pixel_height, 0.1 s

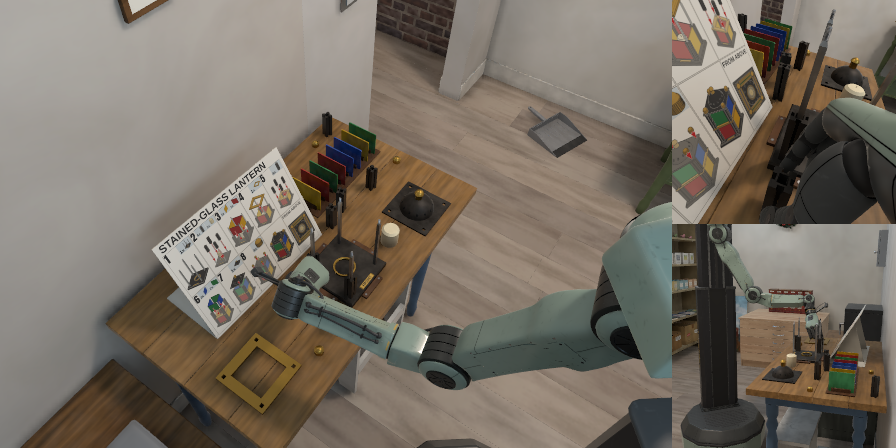R -99 1214 746, -31 92 24, 61 0 79, 23, tips 19 27 148, 20 86 150, 8 52 89, -13 49 80. Base. Camera 1285, 0 79 61, 100 -1 0

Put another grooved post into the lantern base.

R294283071500500500498t500503500i500498500m500500500r500499499 B500500500
